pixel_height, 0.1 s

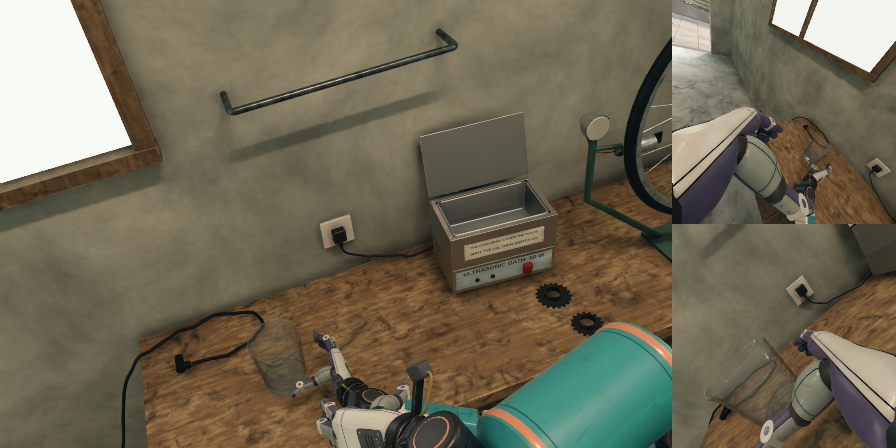R -259 1134 909, -94 19 28, 29 0 96, 93, tips 15 -32 109, 21 124 105, 4 126 109, -13 126 106, -30 119 83. L -84 770 543, 1 56 83, 99 -13 8, 93, tips 15 10 122, 21 -103 119, 4 -105 123, -13 -106 119, -28 -101 98. Camera 1220, -10 63 77, 99 16 0

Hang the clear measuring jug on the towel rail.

R293365072499509499500t500504504i500495504m500496504r500494505l501497503 L362398450500500500500
